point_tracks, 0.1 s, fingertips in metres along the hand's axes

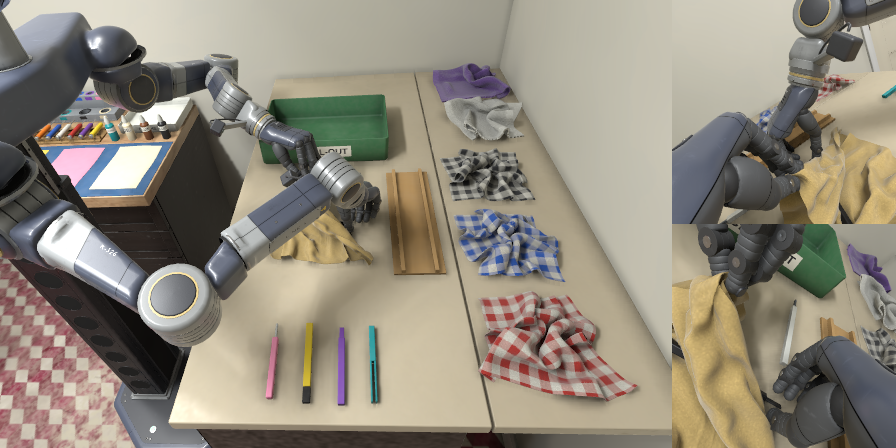R 35 -5 900, 7 71 70, 29 -68 67, 15, tips 15 32 124, 21 62 125, 4 63 125, -13 63 121, -28 65 109. L -65 -95 893, 38 88 29, -80 15 58, 0, tips 17 -40 125, 23 -53 127, 8 -50 126, -12 -47 122, -27 -49 109. Base. Camera 641, -7 -72 -70
0: (348.5, 176.7, 0.816)
1: (349.0, 226.2, 0.888)
2: (353.4, 215.1, 0.912)
3 thumb: (0.015, 0.032, 0.124)
4 index: (0.021, 0.062, 0.125)
5 middle: (0.004, 0.063, 0.125)
6 ring: (-0.013, 0.063, 0.121)
7 little: (-0.028, 0.065, 0.109)
10: (281.8, 125.8, 0.859)
11: (301.5, 179.7, 0.899)
12: (308.6, 177.7, 0.888)
13 thumb: (0.017, -0.040, 0.125)
14 index: (0.023, -0.053, 0.127)
15 middle: (0.008, -0.050, 0.126)
16 ring: (-0.012, -0.047, 0.122)
17 little: (-0.027, -0.049, 0.109)
base: (0.000, 0.000, 0.000)

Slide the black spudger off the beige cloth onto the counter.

0: (346.9, 177.1, 0.815)
1: (347.1, 226.5, 0.887)
2: (351.6, 215.2, 0.911)
3 thumb: (0.015, 0.031, 0.124)
5 middle: (0.004, 0.062, 0.125)
6 ring: (-0.013, 0.063, 0.122)
10: (281.8, 125.8, 0.859)
11: (301.4, 179.7, 0.899)
12: (308.6, 177.6, 0.888)
13 thumb: (0.020, -0.080, 0.102)
14 index: (0.018, -0.028, 0.114)
15 middle: (0.005, -0.039, 0.120)
16 ring: (-0.012, -0.048, 0.121)
